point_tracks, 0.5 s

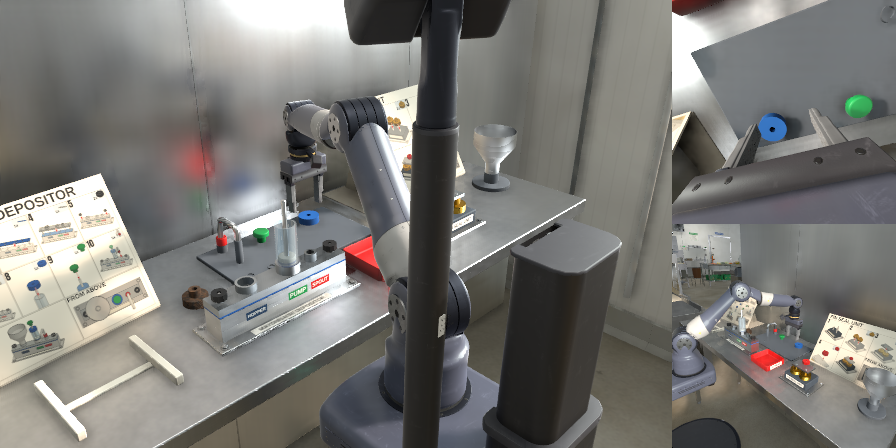R -76 -55 1587, 3 89 45, -74 32 -59, 72. Base. Camera 1647, -2 -89 -45
0: (302.0, 156.4, 1.533)
1: (318.5, 195.9, 1.614)
2: (290.2, 206.8, 1.560)
base: (0.000, 0.000, 0.000)

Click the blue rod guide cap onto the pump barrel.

0: (304.8, 162.9, 1.586)
1: (320.5, 200.6, 1.667)
2: (293.3, 211.5, 1.613)
